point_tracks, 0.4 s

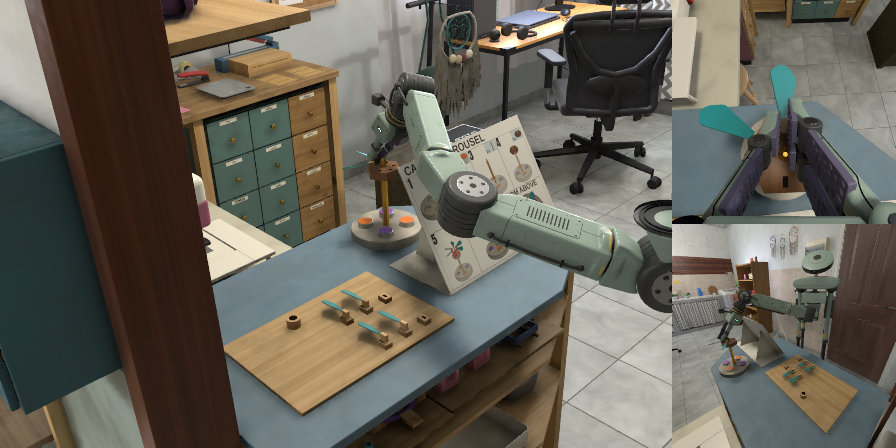R 98 -174 1756, -29 47 83, 81 -35 48, 7. Base. Camera 883, -7 -88 -46
0: (392.8, 123.1, 1.656)
1: (370.7, 153.5, 1.750)
2: (379.3, 150.2, 1.762)
base: (0.000, 0.000, 0.000)

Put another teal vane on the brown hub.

0: (397.8, 121.1, 1.665)
1: (370.9, 154.2, 1.745)
2: (375.5, 151.2, 1.759)
